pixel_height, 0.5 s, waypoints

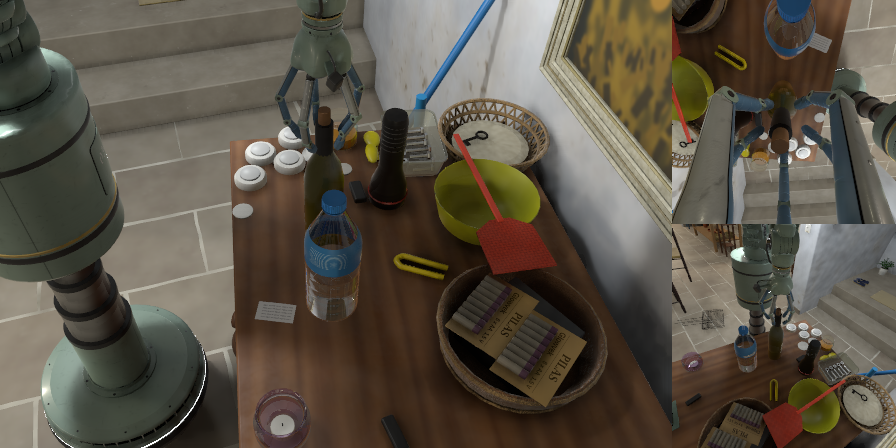R -11 627 792, 0 100 0, -75 0 67, 57, tips 0 -35 191, 33 -11 192, 20 28 191, -21 28 192, -36 -12 191. Camera 902, 1 73 68, 100 -2 0

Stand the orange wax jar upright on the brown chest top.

R321104333500500500539t500478500i522493500m513518500r487518500l482494500
